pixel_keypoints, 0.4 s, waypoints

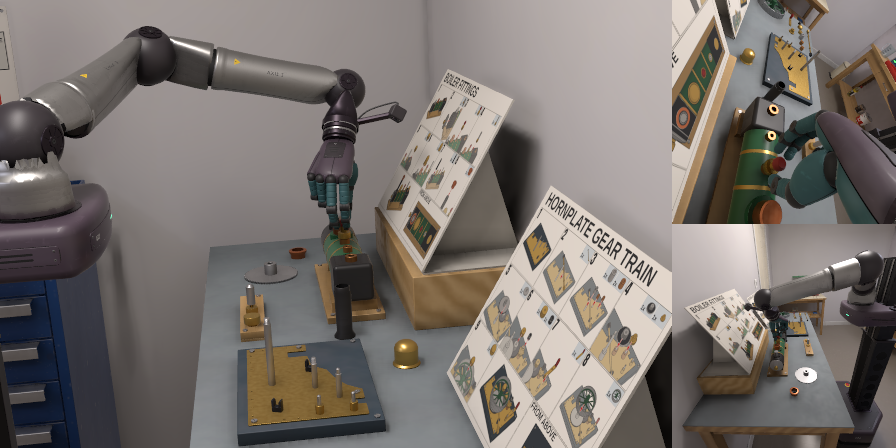R 14 -9 1660, 6 96 28, -24 29 -93, 25, tips 15 27 124, 24 67 125, 6 67 125, -10 41 60, -22 40 55. Base. Camera 584, -6 -96 -27

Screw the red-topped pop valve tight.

R501389500498487496514493504t500499500i500500500m500499500r500498504l500499505 B500500500
